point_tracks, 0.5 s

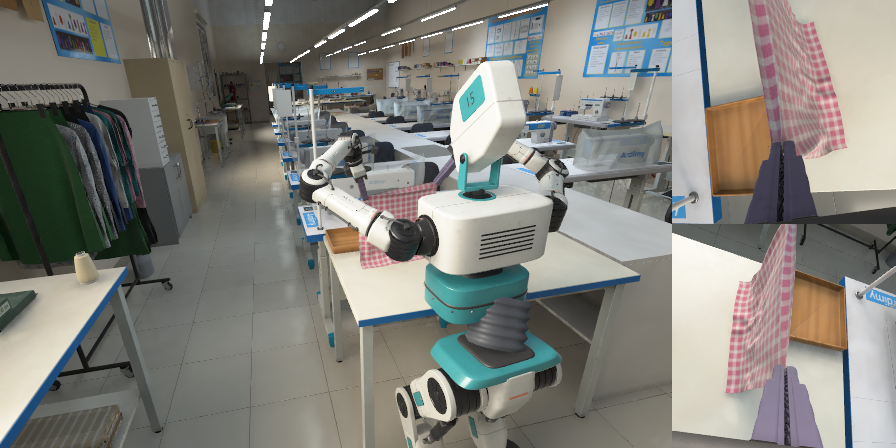R 421 -178 1511, -52 73 45, -17 -60 78, 2. L 115 -110 1468, 27 73 63, 20 60 -77, 2. Base. Camera 743, -5 -93 -37
0: (456.4, 156.6, 1.457)
1: (437.9, 181.4, 1.502)
2: (435.9, 178.7, 1.519)
10: (356.6, 171.3, 1.393)
11: (364.3, 197.1, 1.460)
12: (362.9, 194.2, 1.477)
base: (0.000, 0.000, 0.000)

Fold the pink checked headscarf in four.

0: (457.8, 144.8, 1.443)
1: (438.9, 169.8, 1.491)
2: (436.9, 167.2, 1.506)
10: (355.1, 159.2, 1.374)
11: (362.2, 185.3, 1.446)
12: (360.9, 182.5, 1.461)
